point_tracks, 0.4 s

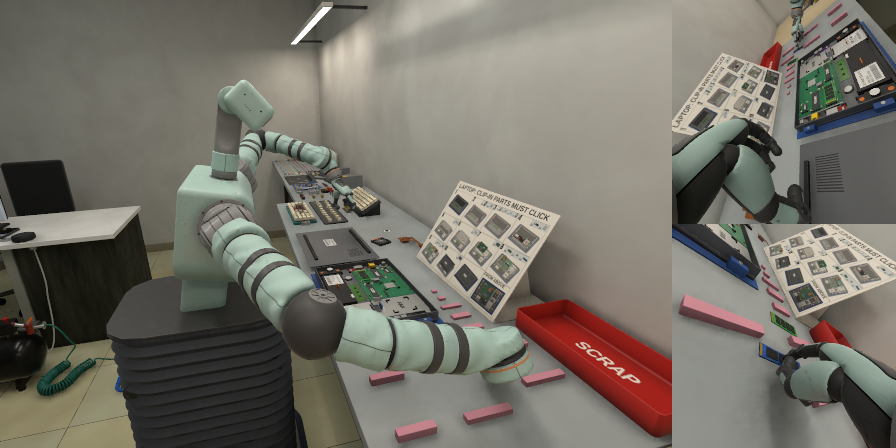R 302 313 704, 10 90 42, 50 -41 76, 0, tips 28 66 80, 24 93 102, 5 34 53. L 29 -45 1291, 4 94 33, -75 -19 63, 25, tips 13 -13 90, 13 -65 92, 6 -37 62. Base. Camera 534, -3 -95 -32
0: (496.9, 336.9, 0.654)
1: (490.3, 388.6, 0.697)
2: (492.1, 380.8, 0.712)
3: (0.028, 0.066, 0.080)
4: (0.024, 0.093, 0.102)
5: (0.005, 0.034, 0.053)
10: (342.0, 176.9, 1.252)
11: (338.2, 209.2, 1.305)
12: (348.0, 211.3, 1.277)
13: (0.013, -0.013, 0.090)
14: (0.013, -0.065, 0.092)
15: (0.006, -0.037, 0.062)
base: (0.000, 0.000, 0.000)

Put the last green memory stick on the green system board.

0: (495.1, 326.7, 0.642)
1: (488.3, 380.0, 0.685)
2: (490.2, 372.4, 0.700)
4: (0.024, 0.091, 0.102)
5: (0.005, 0.034, 0.054)
10: (342.1, 176.9, 1.251)
11: (338.2, 209.2, 1.305)
12: (348.1, 211.4, 1.276)
